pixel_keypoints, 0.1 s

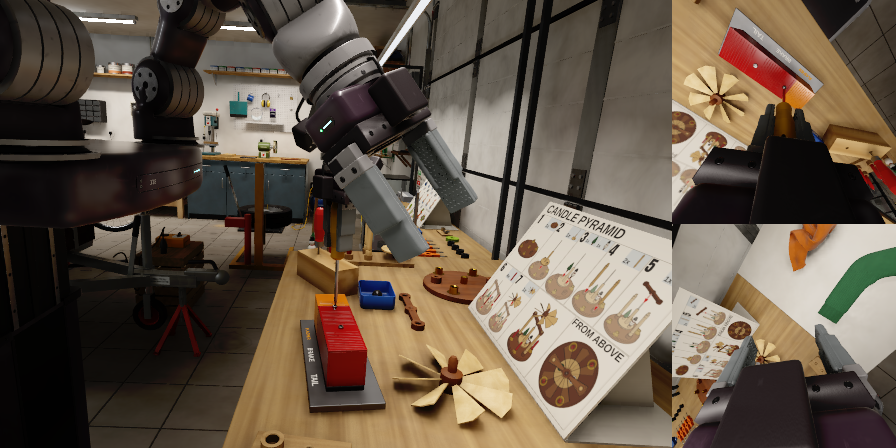R 82 -6 339, 56 83 2, -62 43 -66, 84. L 4 31 697, -4 98 21, -57 -19 80, 27. Base. Camera 386, 5 -97 -22

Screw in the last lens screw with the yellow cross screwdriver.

R517311500 L505421499497523480506525521
